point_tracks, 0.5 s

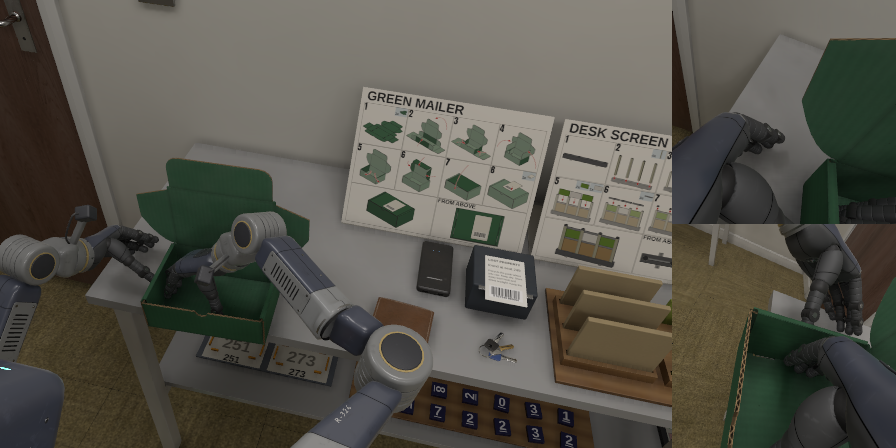R -264 148 988, -16 82 55, -88 -37 30, 96, tips 16 -12 123, 21 104 125, 3 105 126, -12 107 122, -28 105 102. L -356 65 1028, 71 41 58, 30 57 -77, 96, tips 10 9 123, 21 -102 125, 4 -106 125, -13 -106 122, -28 -105 102. Base. Camera 1568, 6 -73 -68
0: (194.3, 251.6, 0.922)
1: (218.5, 316.0, 0.970)
2: (168.5, 290.0, 1.005)
3: (0.016, -0.012, 0.123)
4: (0.021, 0.104, 0.125)
5: (0.003, 0.105, 0.126)
6: (-0.012, 0.107, 0.122)
7: (-0.028, 0.105, 0.102)
10: (90.4, 231.8, 0.959)
11: (151.8, 275.6, 0.984)
12: (149.9, 238.8, 1.073)
13: (0.010, 0.009, 0.123)
14: (0.021, -0.102, 0.125)
15: (0.004, -0.106, 0.125)
16: (-0.013, -0.106, 0.122)
17: (-0.028, -0.105, 0.102)
base: (0.000, 0.000, 0.000)

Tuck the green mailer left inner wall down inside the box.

0: (194.0, 256.3, 0.928)
1: (219.5, 320.0, 0.975)
2: (169.3, 295.5, 1.010)
4: (0.023, 0.116, 0.120)
5: (0.006, 0.113, 0.123)
7: (-0.028, 0.104, 0.102)
10: (91.7, 235.3, 0.959)
11: (153.8, 278.2, 0.985)
12: (150.7, 241.2, 1.073)
13: (0.027, 0.012, 0.123)
14: (0.021, -0.106, 0.124)
